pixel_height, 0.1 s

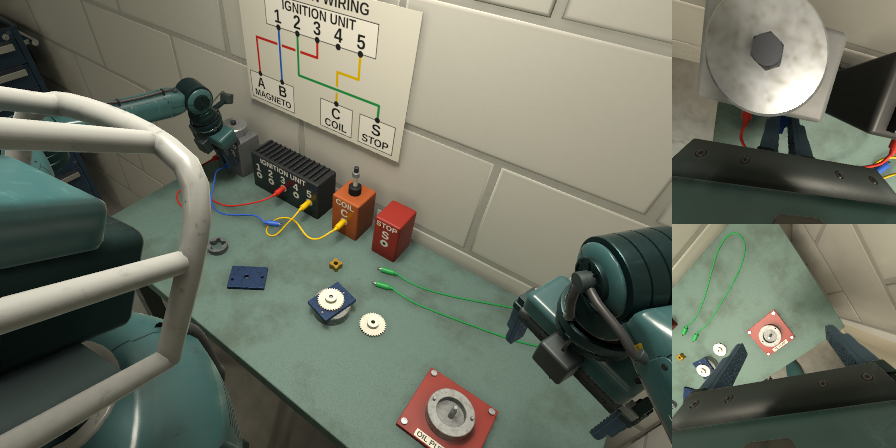R 257 429 203, 16 98 9, 46 0 -89, 110. L -253 612 842, 16 96 23, 80 1 -60, 12. Base. Camera 665, 2 70 71, 100 -3 0

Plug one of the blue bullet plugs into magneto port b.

R555376236 L228160055500500500514 B500500500
